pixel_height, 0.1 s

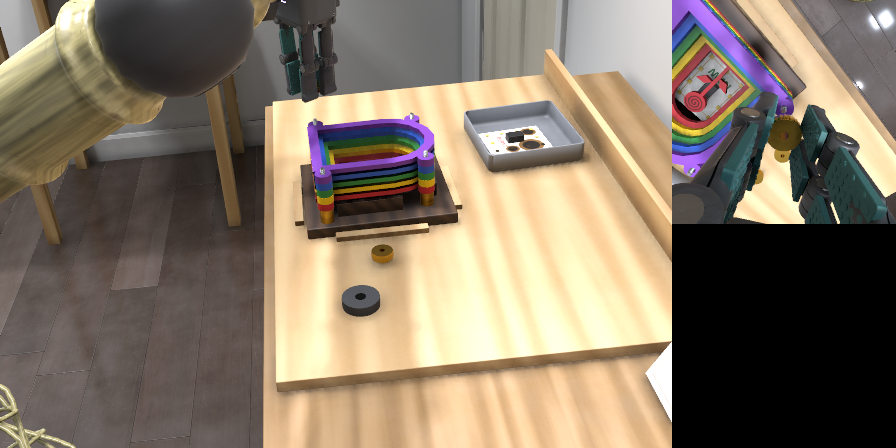R -72 474 1103, 1 100 0, -59 1 81, 22. Camera 640, -4 54 84, 100 8 0

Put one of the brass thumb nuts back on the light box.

R311092148500500500478
